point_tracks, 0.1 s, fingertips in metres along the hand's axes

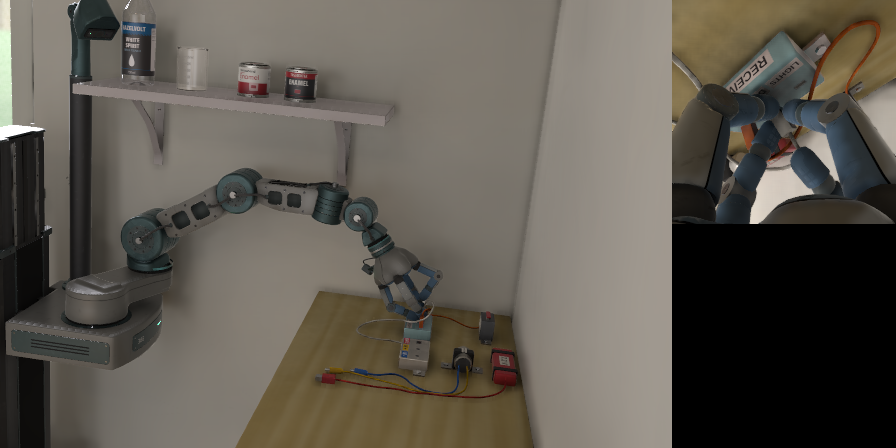R 195 197 1783, 53 84 7, 84 -51 -19, 21, tips 0 -19 157, 12 0 159, 0 21 124, -16 0 159. Base. Camera 678, 9 -96 -25
0: (392.8, 265.2, 1.774)
1: (412.6, 313.6, 1.787)
2: (428.0, 304.8, 1.779)
3 thumb: (0.000, -0.019, 0.157)
4 index: (0.012, 0.000, 0.159)
5 middle: (0.000, 0.021, 0.124)
6 ring: (-0.016, 0.000, 0.159)
base: (0.000, 0.000, 0.000)

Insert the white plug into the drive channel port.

0: (392.9, 263.3, 1.775)
1: (411.8, 312.2, 1.789)
2: (428.7, 302.6, 1.780)
3 thumb: (0.000, -0.021, 0.158)
4 index: (0.001, 0.000, 0.153)
6 ring: (-0.003, 0.000, 0.153)
